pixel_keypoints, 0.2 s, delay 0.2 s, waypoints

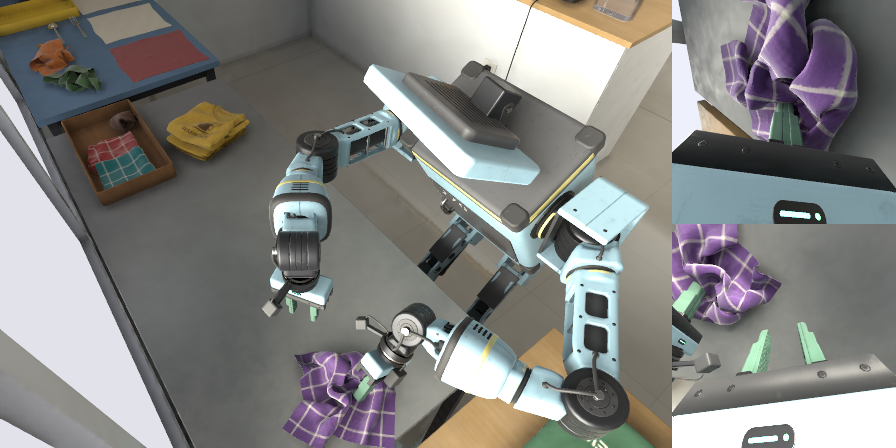R -67 180 918, -2 64 76, -93 -29 22, 38. L 52 357 928, -47 79 39, 65 2 76, 0. Base. Camera 954, 0 -65 -76

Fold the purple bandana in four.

R465579501480634501455621501 L553694499529748504521753499 B500500500
